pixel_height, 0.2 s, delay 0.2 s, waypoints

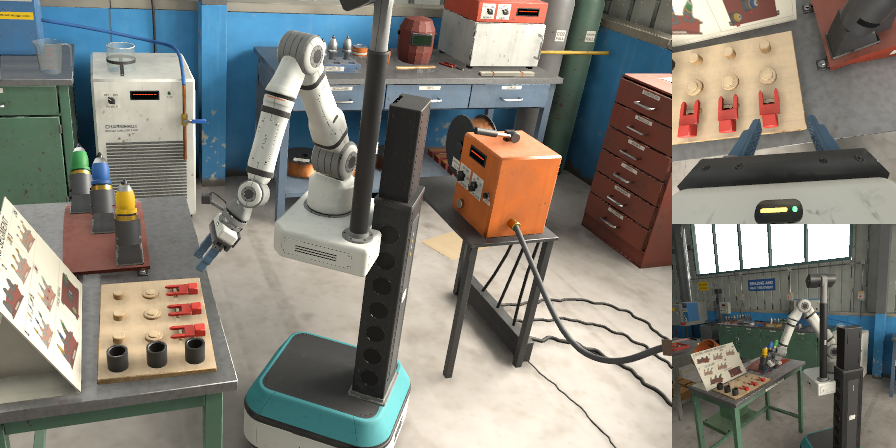R -273 909 1533, -57 80 -19, -24 6 97, 66. Base. Camera 999, 4 45 89, 100 -8 0

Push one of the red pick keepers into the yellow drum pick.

R199274065505497507500 B501500500
